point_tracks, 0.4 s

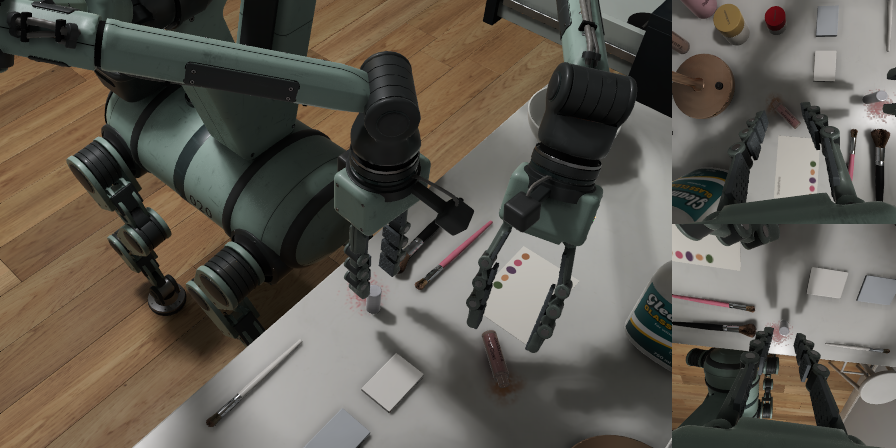R 43 51 776, 0 64 77, -74 51 -43, 34. L 180 101 737, -21 89 40, -89 -34 31, 52. Camera 700, 0 -64 -76
0: (379.9, 195.8, 0.684)
1: (391.2, 255.9, 0.787)
2: (356.5, 282.2, 0.764)
10: (544.4, 216.7, 0.689)
11: (474.5, 306.4, 0.748)
12: (540.4, 332.9, 0.726)

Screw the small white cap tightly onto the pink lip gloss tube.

0: (380.2, 195.7, 0.684)
1: (391.4, 255.9, 0.787)
2: (356.7, 282.2, 0.764)
10: (543.1, 210.2, 0.704)
11: (474.8, 298.9, 0.763)
12: (539.8, 323.7, 0.742)
